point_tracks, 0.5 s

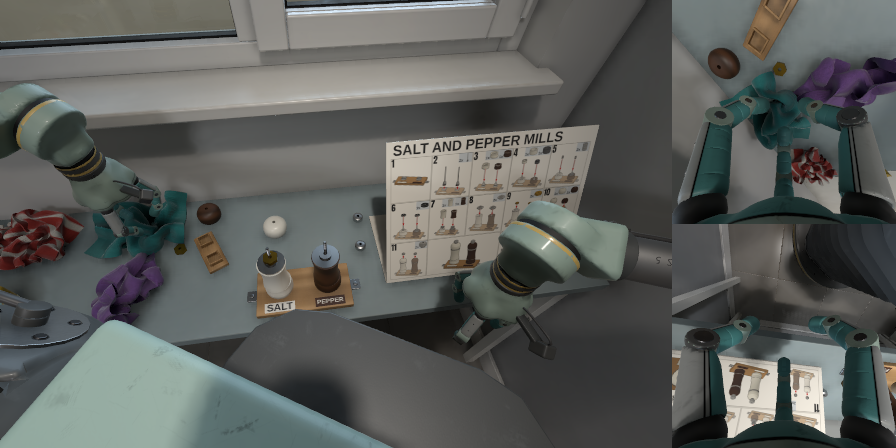R 240 164 534, 0 61 79, -98 -18 14, 63, tips 0 -40 147, 34 20 147, -34 20 146. L -391 -11 602, -1 52 86, 18 84 -51, 38, tips 0 27 147, 23 -14 147, -23 -14 147. Base. Head 21 52. Camera 611, 0 -61 -79
0: (501.0, 285.9, 0.439)
1: (496.3, 321.5, 0.529)
2: (447.3, 311.2, 0.540)
3: (0.000, -0.040, 0.147)
4: (0.034, 0.020, 0.147)
5: (-0.034, 0.020, 0.146)
10: (98.1, 178.7, 0.500)
11: (135.5, 230.1, 0.588)
12: (139.8, 205.7, 0.617)
13: (0.000, 0.027, 0.147)
14: (0.023, -0.014, 0.147)
15: (-0.023, -0.014, 0.147)
base: (0.000, 0.000, 0.000)
head: (0.375, 0.910)

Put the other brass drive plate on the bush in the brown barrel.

0: (501.1, 286.0, 0.439)
1: (496.4, 321.6, 0.529)
2: (447.4, 311.3, 0.540)
10: (123.7, 194.5, 0.550)
11: (153.1, 243.0, 0.631)
12: (159.5, 220.5, 0.665)
